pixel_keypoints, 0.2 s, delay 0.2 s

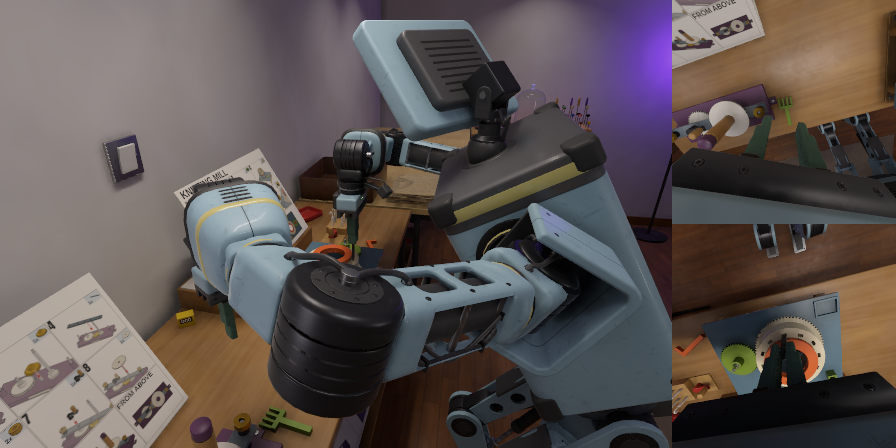R 43 33 992, 3 91 40, -29 40 -87, 8. L -150 162 650, 5 91 41, 73 -31 61, 34. Base. Camera 620, -4 -91 -41

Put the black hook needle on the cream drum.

R515456504517521501515527507 B500500500
